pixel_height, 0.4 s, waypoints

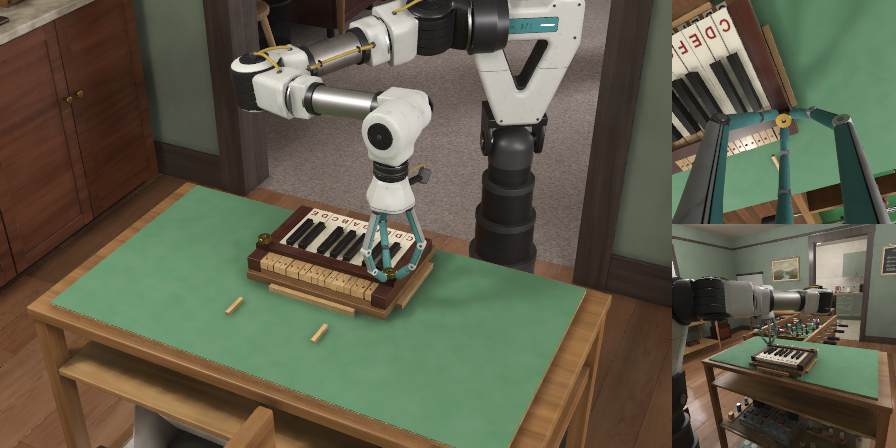R 70 986 1355, 0 100 0, 19 0 -98, 19, tips 0 -16 198, 14 7 199, -13 9 199. Base. Camera 1072, -1 54 84, 100 3 0

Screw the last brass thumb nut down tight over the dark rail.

R389271087500621500485t500509498i486493495m510490496 B500500500
